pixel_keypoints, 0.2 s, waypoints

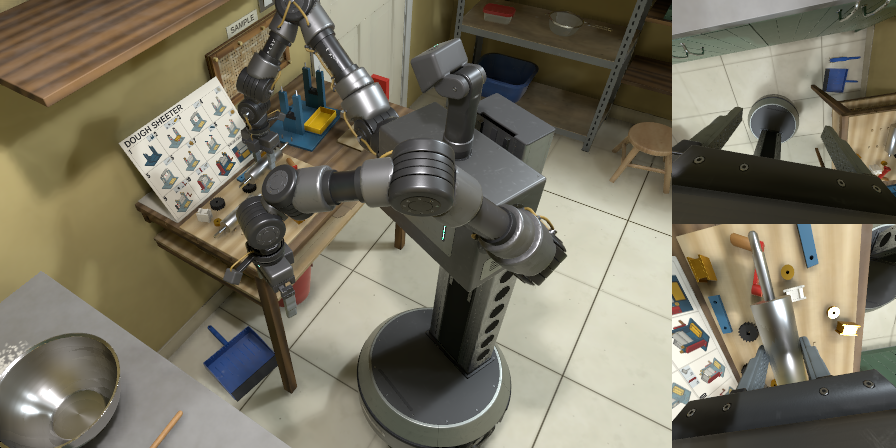R -220 -189 1639, 5 68 73, 84 36 -40, 43. L -123 139 1089, 5 68 73, -55 -59 59, 110. Base. Camera 1213, -5 -68 -73

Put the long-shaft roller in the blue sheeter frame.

R428331510427374508441382511 L433544499425569499457632499
